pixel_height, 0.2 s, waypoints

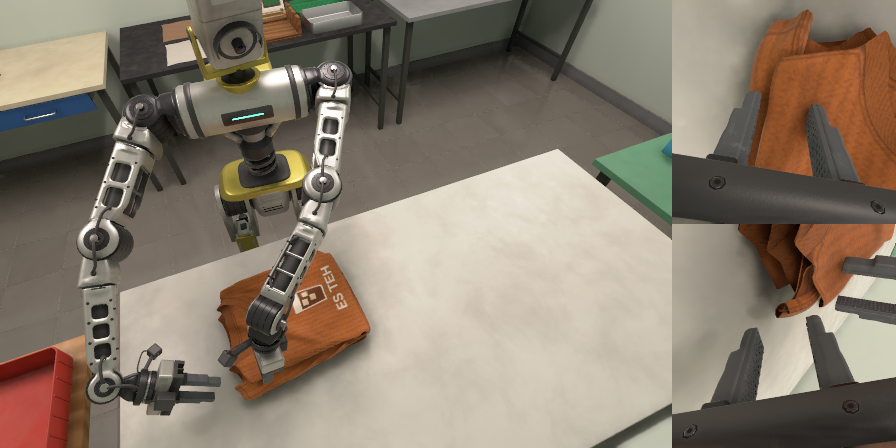R -313 843 215, 84 53 9, 43 -76 49, 36. L -197 835 256, -18 97 -18, -44 9 90, 37. Base. Camera 912, -3 78 63, 100 4 0

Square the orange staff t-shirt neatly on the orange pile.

R211389069501501500500 L264369073500500500500 B500500500
